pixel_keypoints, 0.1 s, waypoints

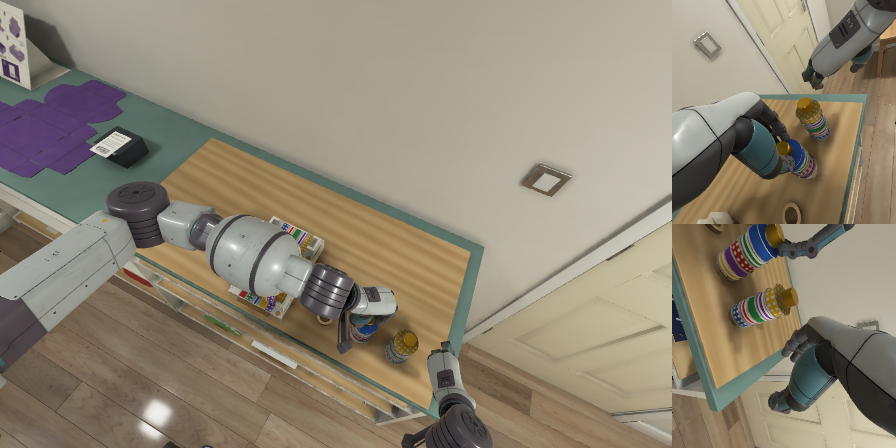R 278 378 777, 46 47 76, -7 -83 56, 73, tips 21 11 153, 29 105 155, 6 105 155. L 83 237 797, -7 57 82, -93 25 -25, 27, tips 21 -34 153, 30 -81 155, 6 -81 155. Base. Camera 944, 10 -56 -82

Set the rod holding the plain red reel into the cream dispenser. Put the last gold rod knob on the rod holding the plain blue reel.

R603722499619765497608697502t500500500i501500500m500500500 L543611484522643484544632488t500507500i500493500m500493500 B501500500
